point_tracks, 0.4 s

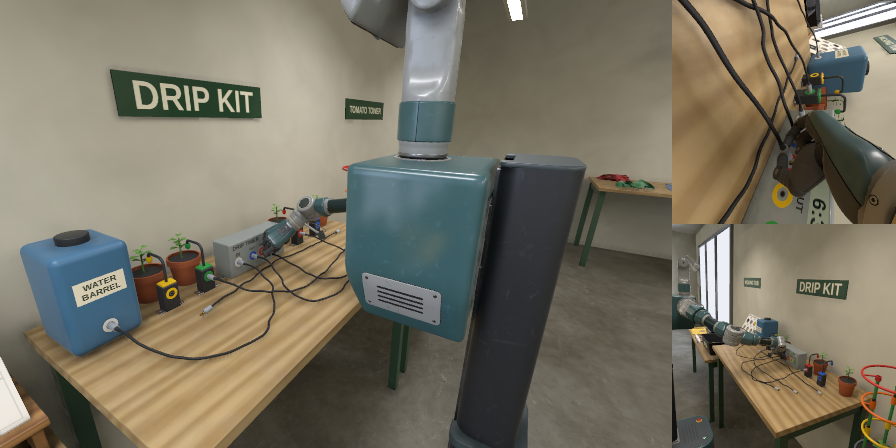R -241 110 1147, -53 65 55, -51 27 -81, 3, tips 18 34 106, 18 59 108, 7 46 63, -10 43 56, -22 42 51. Base. Camera 513, 2 -95 -31
0: (282.8, 232.6, 1.081)
1: (270.5, 252.5, 1.156)
2: (266.0, 254.7, 1.137)
3: (0.018, 0.034, 0.106)
4: (0.018, 0.059, 0.108)
5: (0.007, 0.046, 0.063)
6: (-0.010, 0.043, 0.056)
7: (-0.022, 0.042, 0.051)
base: (0.000, 0.000, 0.000)

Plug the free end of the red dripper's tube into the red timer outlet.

0: (281.1, 232.1, 1.090)
1: (268.2, 252.8, 1.160)
2: (264.7, 254.8, 1.144)
3: (0.019, 0.042, 0.102)
4: (0.020, 0.050, 0.103)
6: (-0.010, 0.044, 0.055)
7: (-0.021, 0.042, 0.051)
